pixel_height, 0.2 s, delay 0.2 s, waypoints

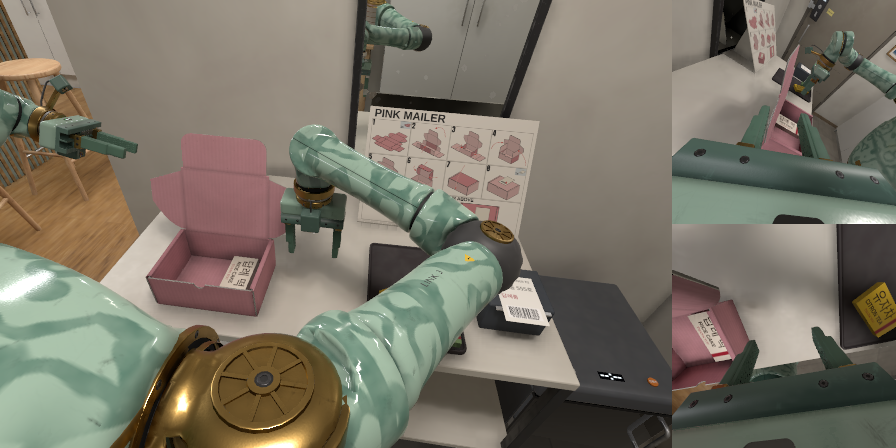R -22 472 509, 0 100 1, 99 0 -12, 74. L -403 346 640, 96 29 -3, 5 -28 -96, 40. Base. Camera 597, 3 63 78, 100 -5 0

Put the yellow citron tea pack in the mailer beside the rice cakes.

R346254123499487499501 L124149250499500501500 B500500500
